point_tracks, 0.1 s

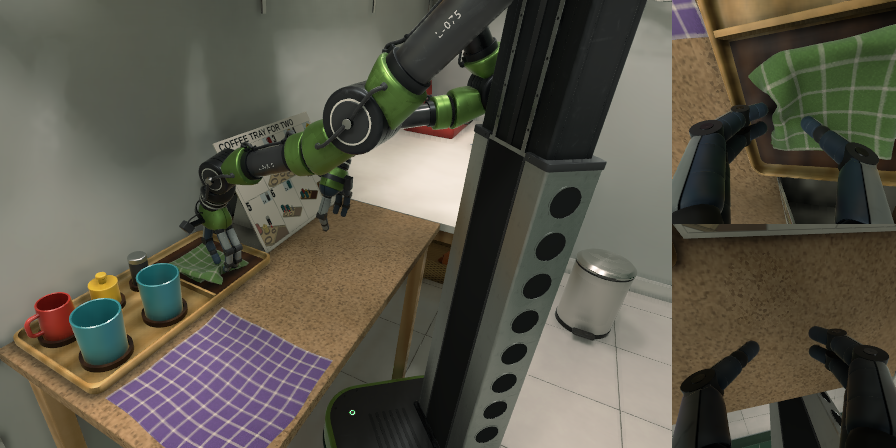R -7 -16 1060, -3 78 63, 48 -54 69, 54, tips 0 -36 145, 12 35 147, -12 35 147. L -263 86 984, 8 93 37, -75 -19 64, 36, tips 0 27 145, 12 -26 147, -12 -26 146. Base. Camera 592, 5 -88 -47
0: (333.3, 176.3, 0.984)
1: (324.7, 224.7, 1.034)
2: (339.0, 208.9, 1.085)
3: (0.000, -0.036, 0.145)
4: (0.012, 0.035, 0.147)
5: (-0.012, 0.035, 0.147)
10: (212.6, 211.9, 0.940)
11: (215.5, 257.1, 1.002)
12: (229.5, 262.9, 0.966)
13: (0.000, 0.027, 0.145)
14: (0.012, -0.026, 0.147)
15: (-0.012, -0.026, 0.146)
base: (0.000, 0.000, 0.000)

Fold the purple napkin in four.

0: (333.3, 176.3, 0.984)
1: (324.7, 224.6, 1.034)
2: (339.0, 209.0, 1.085)
4: (0.012, 0.036, 0.147)
5: (-0.012, 0.036, 0.147)
10: (213.4, 211.9, 0.937)
11: (216.3, 257.2, 1.000)
12: (230.4, 263.0, 0.964)
13: (0.000, 0.028, 0.146)
